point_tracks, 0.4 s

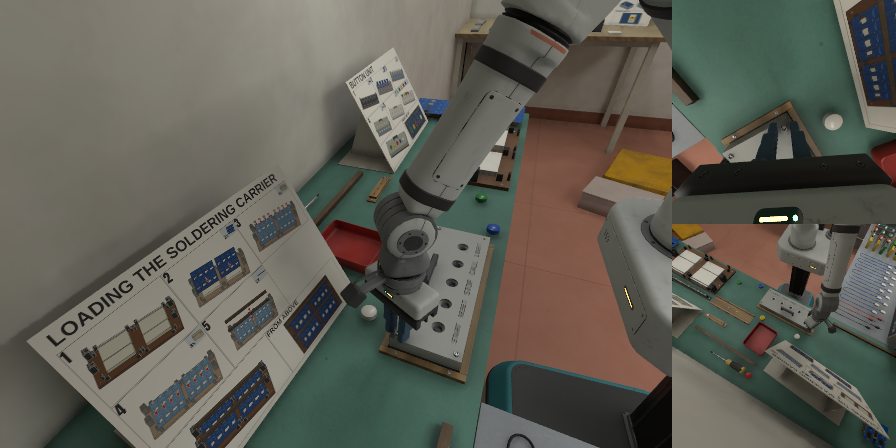R 104 178 611, 6 79 61, -62 -45 65, 18. Base. Camera 1370, -6 -79 -61
0: (399.7, 278.8, 0.538)
1: (404.7, 335.7, 0.599)
2: (388.4, 321.5, 0.623)
base: (0.000, 0.000, 0.000)

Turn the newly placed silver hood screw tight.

0: (400.4, 279.1, 0.537)
1: (408.0, 328.3, 0.609)
2: (385.6, 329.0, 0.611)
